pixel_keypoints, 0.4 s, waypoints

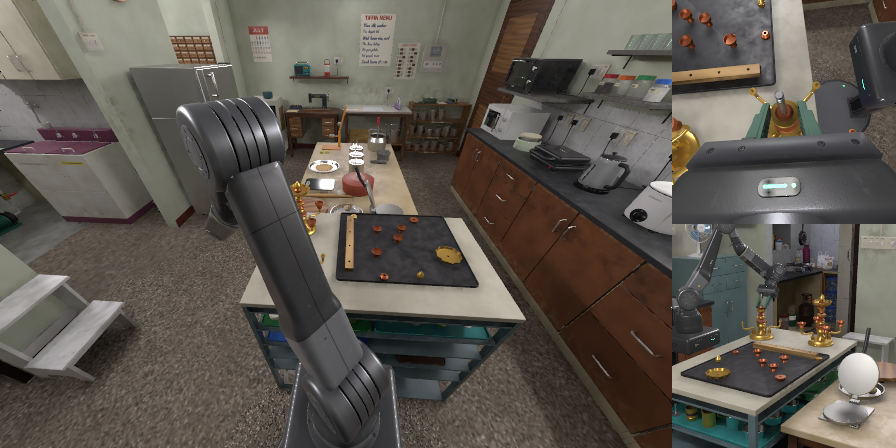R -124 90 715, 67 61 42, -7 62 -79, 38. Base. Camera 679, 0 -79 -61

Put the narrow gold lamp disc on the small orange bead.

R424499485456525481453541491
